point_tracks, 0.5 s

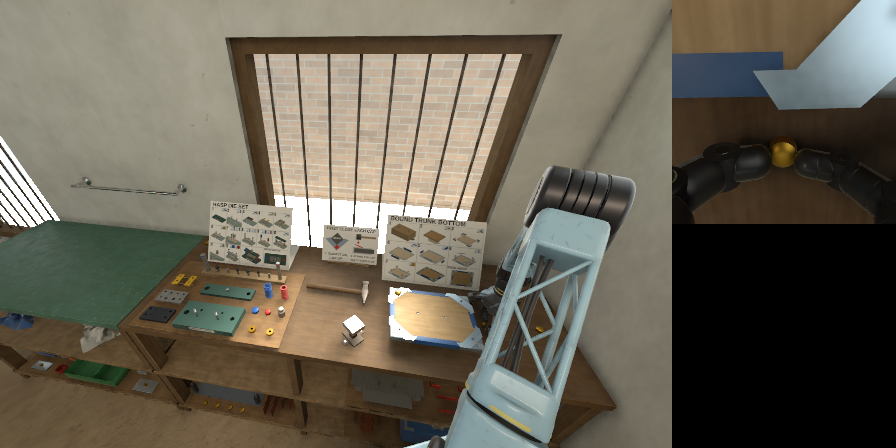R 571 382 980, 0 84 54, 23 -53 82, 16, tips 0 -22 158, 30 112 168, 0 18 159, -30 111 168. Base. Head -12 33. Camera 871, 0 -83 -55
0: (496.1, 302.4, 0.915)
1: (486.5, 327.6, 0.965)
2: (484.1, 319.5, 0.995)
3: (0.000, -0.022, 0.158)
4: (0.030, 0.112, 0.168)
5: (0.000, 0.018, 0.159)
6: (-0.030, 0.111, 0.168)
base: (0.000, 0.000, 0.000)
head: (-0.212, 0.584)

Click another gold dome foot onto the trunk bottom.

0: (497.2, 300.7, 0.909)
1: (487.0, 324.6, 0.966)
2: (485.5, 319.7, 0.983)
3: (0.000, -0.016, 0.155)
4: (0.030, 0.102, 0.173)
5: (0.000, 0.009, 0.155)
6: (-0.030, 0.108, 0.170)
